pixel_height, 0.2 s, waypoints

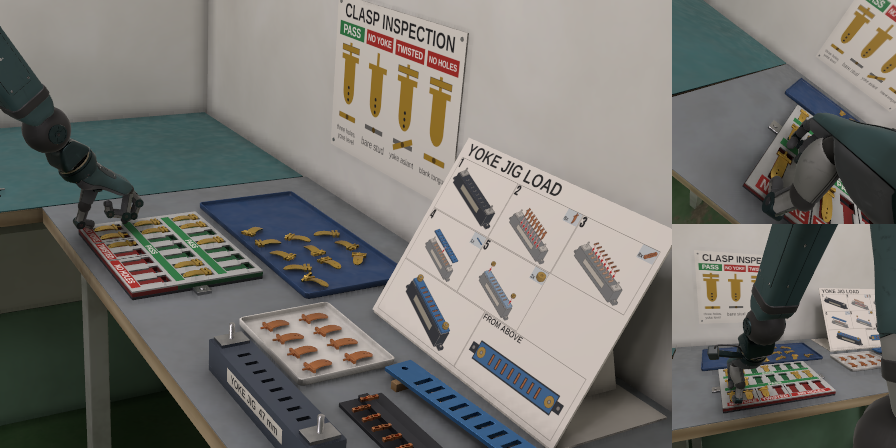R -367 655 1660, -9 99 14, 85 1 52, 30, tips 15 16 108, 16 79 108, 6 44 67. Base. Camera 672, 2 35 94, 100 -6 0

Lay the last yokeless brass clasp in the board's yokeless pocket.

R112217035497500500516t500487515i499513517m500500505
